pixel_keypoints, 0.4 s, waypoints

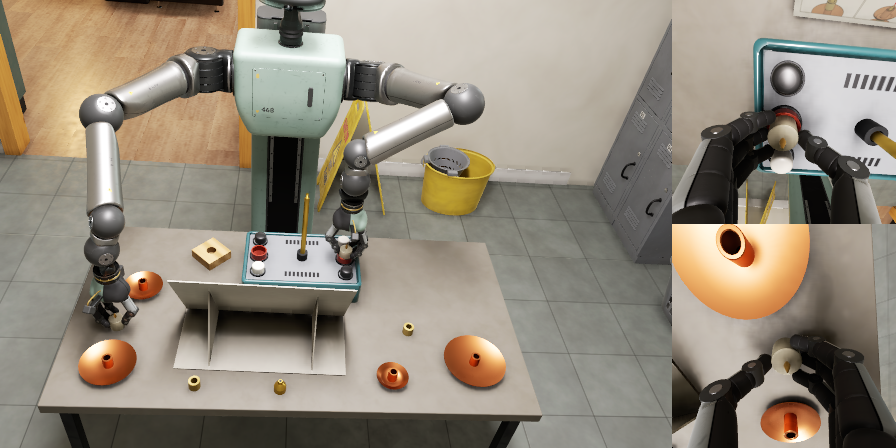R -552 235 1511, -9 76 65, -97 -21 11, 30, tips 0 -22 145, 23 16 145, 0 26 147, -23 16 145. L 27 67 1671, -9 76 65, -100 -4 -9, 30, tips 0 24 145, 23 -18 146, 0 -24 147, -23 -18 146. Base. Camera 1245, 9 -76 -65

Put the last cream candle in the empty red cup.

R274588500288640501275635500t500501500i500503501m500494499r500503501 L513488502502537502515537501t500497499i500500500m500506499r500500500 B500500500
